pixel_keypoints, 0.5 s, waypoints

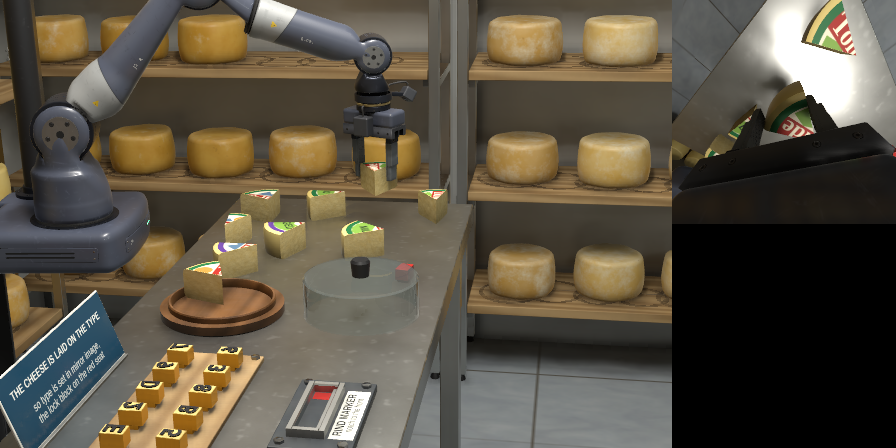R 75 -99 2117, 4 95 31, 80 15 -58, 60. Base. Camera 655, -3 -95 -31

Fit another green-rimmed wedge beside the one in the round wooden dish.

R486343421474438424505449421 B500500500
